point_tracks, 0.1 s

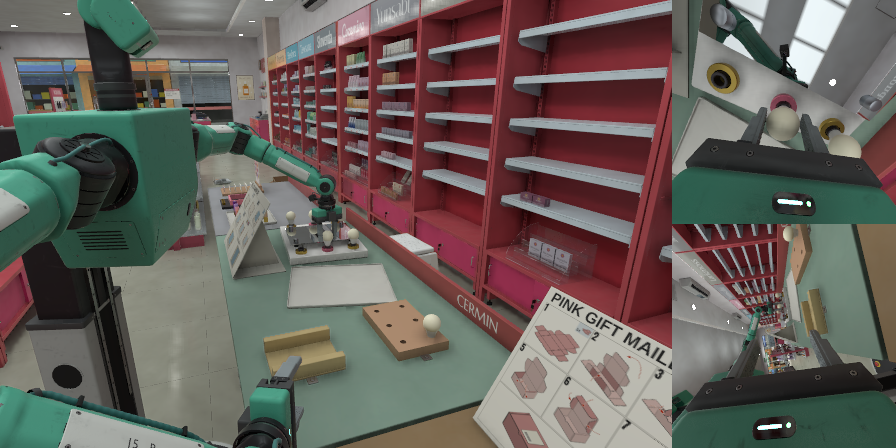R -64 256 631, 18 -15 97, 3 99 14, 74. L -33 53 1582, 1 95 30, 87 -16 47, 49. Base. Camera 618, -2 -95 -30
0: (267.1, 438.1, 0.515)
1: (292.4, 358.7, 0.625)
2: (295.0, 414.9, 0.638)
10: (325.9, 206.8, 1.546)
11: (334.2, 234.9, 1.598)
12: (318.6, 238.0, 1.565)
base: (0.000, 0.000, 0.000)

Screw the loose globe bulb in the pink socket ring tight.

0: (267.1, 438.2, 0.515)
1: (292.4, 358.7, 0.625)
2: (295.0, 414.9, 0.638)
10: (325.9, 206.8, 1.546)
11: (333.6, 235.0, 1.597)
12: (319.2, 237.9, 1.567)
